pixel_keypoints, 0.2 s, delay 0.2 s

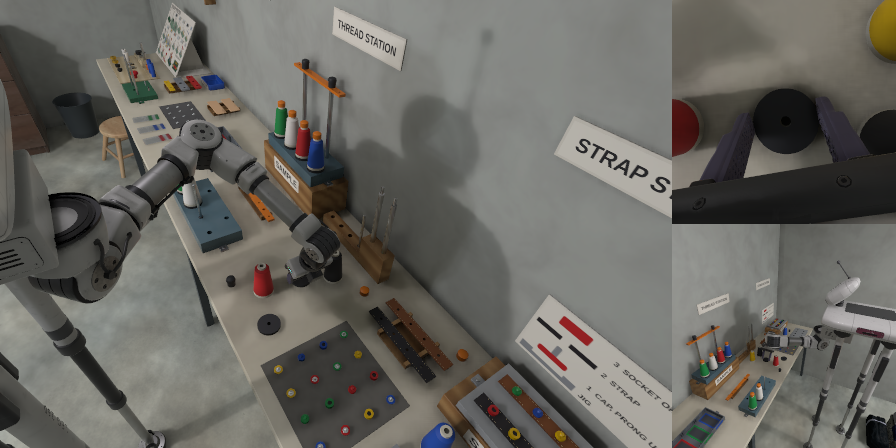R -98 142 1048, -30 42 86, 84 -31 44, 56. Base. Camera 830, 8 -74 -67

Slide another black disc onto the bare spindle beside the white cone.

R460513466441546471462534468 B500500500
